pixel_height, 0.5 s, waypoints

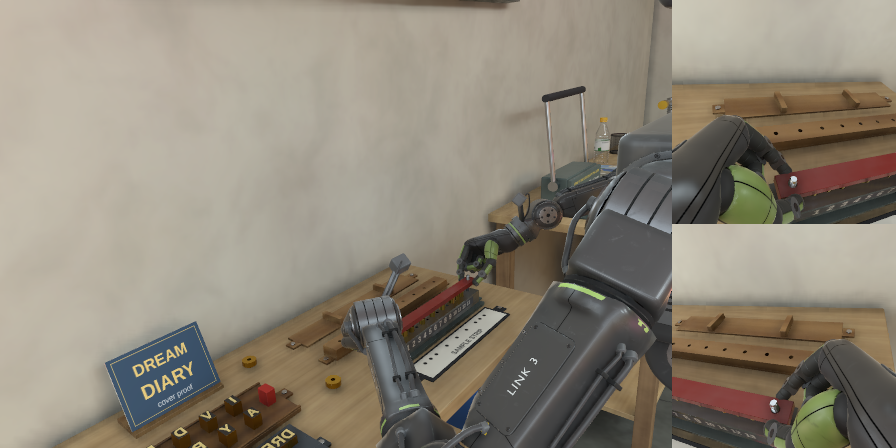R 261 474 1061, -49 70 -52, -73 0 68, 10, tips 15 29 124, 15 62 125, 7 45 63, -10 43 56, -22 42 51. L 54 474 838, 49 70 53, 73 0 -68, 9, tips 15 -30 124, 16 -64 126, 6 -45 63, -10 -43 56, -22 -42 51. Base. Camera 538, -2 29 96, 100 8 0

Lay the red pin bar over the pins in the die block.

R468280057500500500505t500495500i500505500m500500500r500500500l500500500 L386337057500500500505t500505500i500495500m500501501r500500500l501501501
